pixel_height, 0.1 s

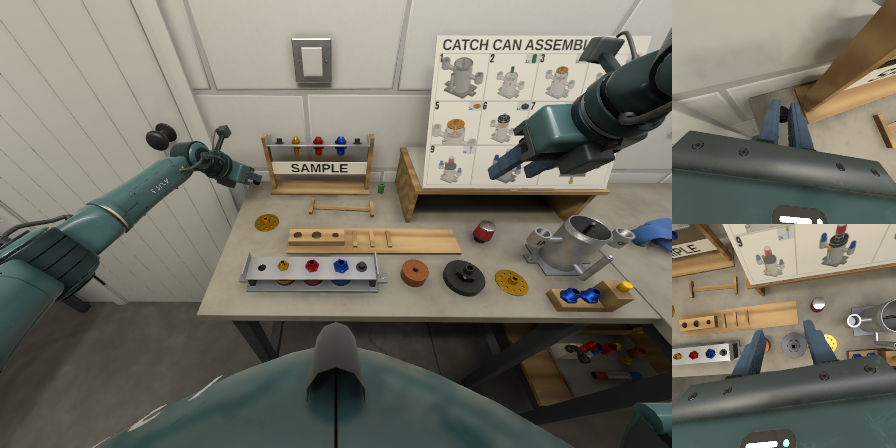R 280 218 330, -5 86 50, 100 0 9, 50. L -240 425 609, 35 69 63, 87 1 -49, 12. Base. Head 0 46. Camera 477, 0 72 70, 100 0 0

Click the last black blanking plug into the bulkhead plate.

R514169259 L251178073500500500488 B500500500 E499500
